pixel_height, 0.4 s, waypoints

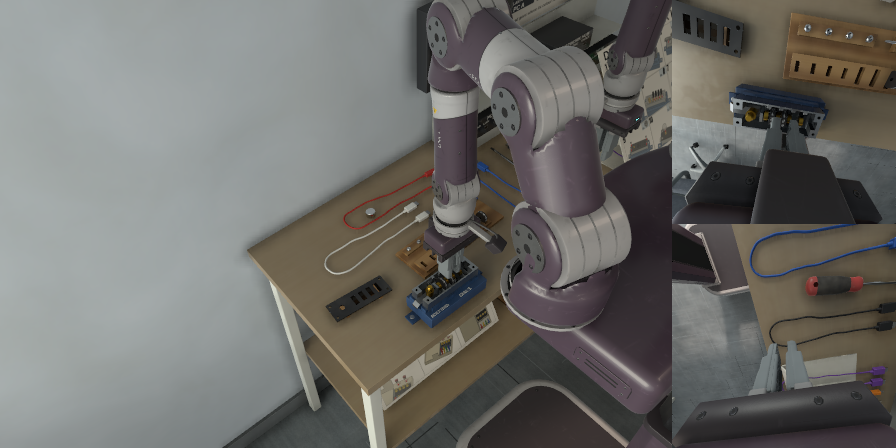R 485 816 920, 0 100 -1, -60 1 80, 12. L 128 855 665, 0 100 1, 80 0 59, 12. Base. Camera 940, -8 73 68, 99 11 0

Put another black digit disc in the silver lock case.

R601150123 L471211097499496500505
